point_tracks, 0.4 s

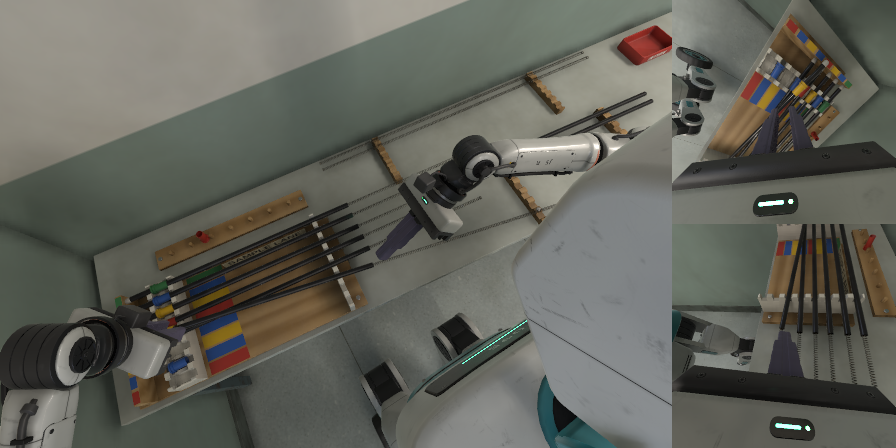R 100 60 731, -52 66 53, -37 -74 56, 0. L -288 185 606, 0 21 98, -94 -34 7, 20. Base. Camera 775, -8 -38 -92
0: (420.8, 212.8, 0.667)
1: (385.3, 255.8, 0.725)
2: (381.0, 248.3, 0.736)
10: (128.5, 338.4, 0.489)
11: (158.1, 326.2, 0.608)
12: (179.0, 334.5, 0.605)
base: (0.000, 0.000, 0.000)

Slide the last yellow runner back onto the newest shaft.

0: (420.4, 212.8, 0.667)
1: (384.9, 255.7, 0.726)
2: (380.6, 248.2, 0.737)
10: (128.3, 338.6, 0.489)
11: (158.0, 326.3, 0.607)
12: (178.9, 334.7, 0.605)
